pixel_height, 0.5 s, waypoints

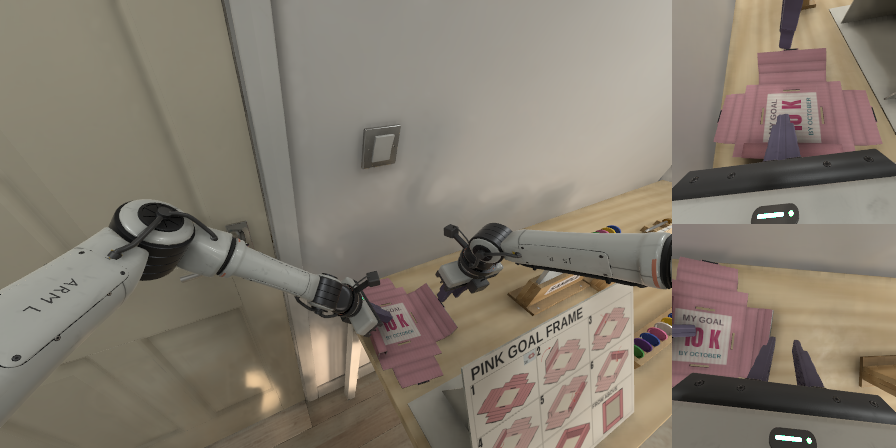R 310 551 413, 5 96 27, 96 -12 25, 32. L 136 592 371, 62 74 26, 38 0 -92, 0. Base. Camera 611, 0 60 80, 100 0 0

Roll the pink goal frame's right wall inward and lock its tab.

R439293074498500505502 L385319008499500502501 B500500500
